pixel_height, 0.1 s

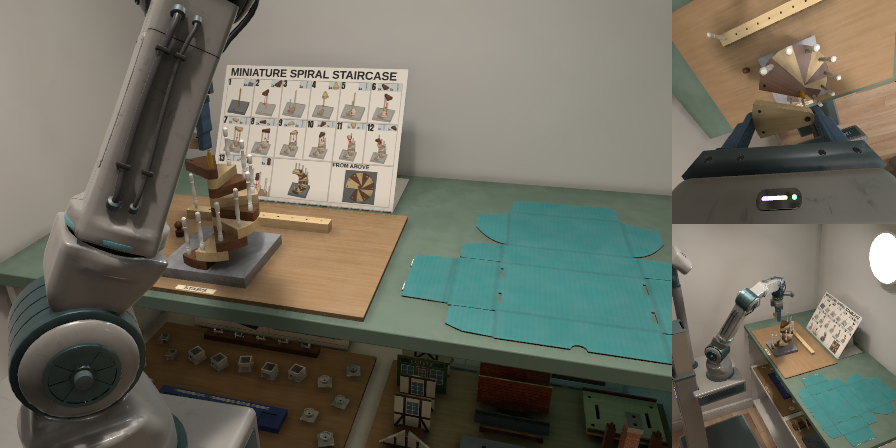R -254 275 894, -1 100 0, 85 1 -53, 81. Camera 511, -1 44 90, 100 3 0

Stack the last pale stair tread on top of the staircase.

R187136235500500500490
